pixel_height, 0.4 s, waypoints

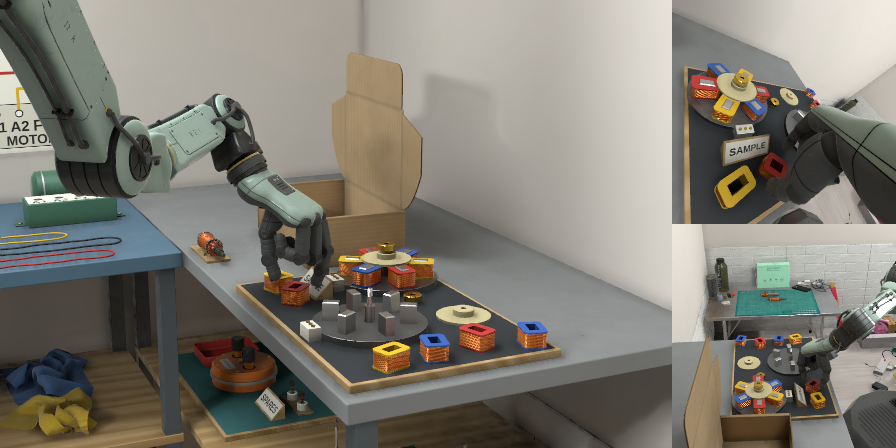R -64 490 1593, 0 100 0, 91 0 -41, 32, tips 20 21 149, 20 92 150, 8 52 89, -13 48 80. Camera 550, 0 25 97, 100 0 0

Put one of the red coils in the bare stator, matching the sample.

R295284040t500500500i500499500m500500501r500500501
